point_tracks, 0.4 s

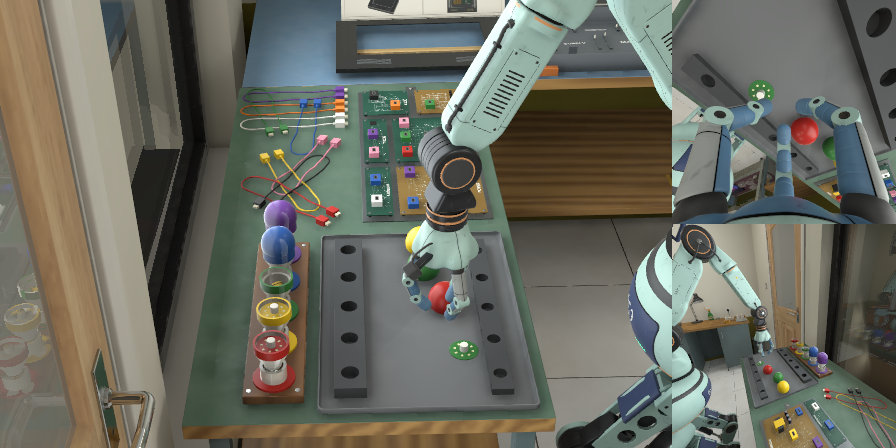R 161 118 1561, 2 82 57, -40 -51 76, 32, tips 0 -24 146, 21 12 147, -21 12 146. Base. Camera 1061, -3 -83 -56
0: (444.7, 236.6, 1.493)
1: (449.8, 311.3, 1.542)
2: (433.5, 291.8, 1.581)
3: (0.000, -0.024, 0.146)
4: (0.021, 0.012, 0.147)
5: (-0.021, 0.012, 0.146)
base: (0.000, 0.000, 0.000)

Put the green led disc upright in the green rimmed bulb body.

0: (467.7, 261.8, 1.495)
1: (475.0, 335.0, 1.544)
2: (453.8, 316.7, 1.581)
